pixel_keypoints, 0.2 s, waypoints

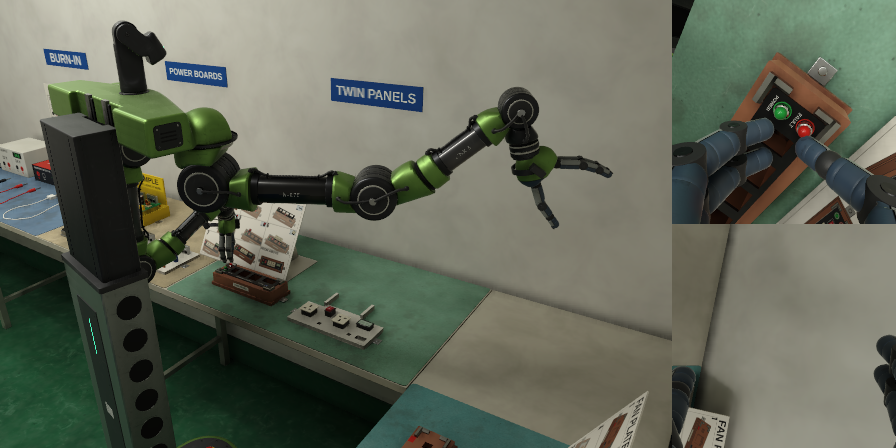R 509 -57 1243, 82 56 12, 56 -72 -41, 126, tips 0 -75 146, 12 73 146, -12 74 147. L -367 113 2029, 1 97 23, 8 -23 97, 15, tips 0 17 145, 12 -16 147, -12 -15 146. Base. Camera 1831, -2 -91 -41

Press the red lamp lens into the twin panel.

R695409500i500500500m500500500 L392503503394552499393555504t500500500i500500500m500500500 B500500500
